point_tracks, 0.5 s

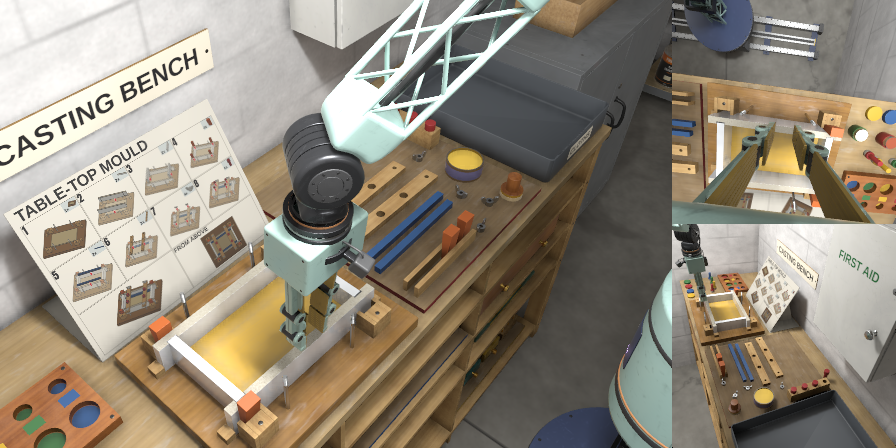R -44 157 1017, -8 68 73, -66 51 -55, 36. Camera 996, 0 -72 -70
0: (311.0, 276.4, 0.930)
1: (318.7, 314.3, 1.033)
2: (294.2, 335.7, 1.002)

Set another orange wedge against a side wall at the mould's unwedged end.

0: (368.3, 230.0, 0.992)
1: (370.7, 268.6, 1.096)
2: (349.1, 287.9, 1.066)
